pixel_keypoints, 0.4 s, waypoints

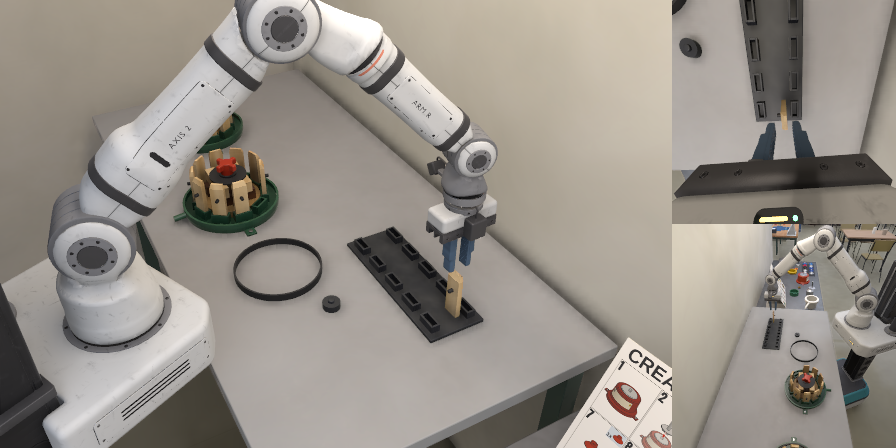R 211 64 1181, 2 80 60, 87 -31 38, 23. Base. Camera 896, -2 -80 -60

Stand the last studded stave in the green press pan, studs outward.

R623497520607584519627572519 B500500500
